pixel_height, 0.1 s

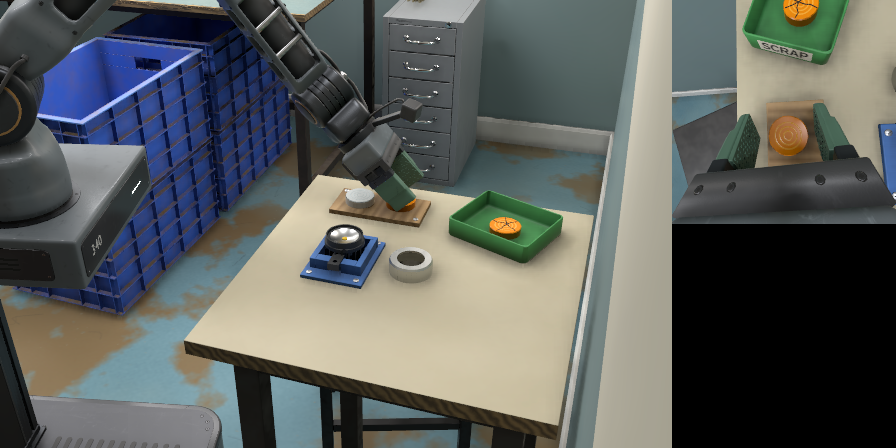R 92 584 1074, 65 74 -18, -25 -1 -97, 62. Base. Camera 623, -1 52 86, 100 2 0

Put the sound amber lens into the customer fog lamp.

R405189035500499500500 B500500500
